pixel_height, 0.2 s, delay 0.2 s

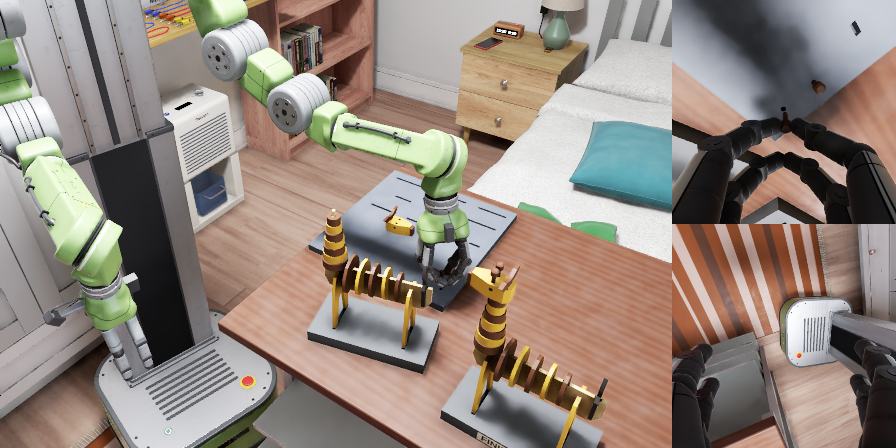R -393 763 675, -14 97 18, -61 -23 76, 126, tips 18 -74 147, 18 74 147, -18 74 147, -18 -74 147. L 188 790 836, 9 98 -15, 98 -7 16, 6, tips 19 12 146, 18 -10 146, -18 -5 146, -18 6 146. Base. Camera 855, -2 62 79, 100 3 0

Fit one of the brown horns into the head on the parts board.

R116334092500500500500t500500500i500500500m500500500r500500501 L436251090501480503494t500477487i500532479m500534477r500466478 B500500500
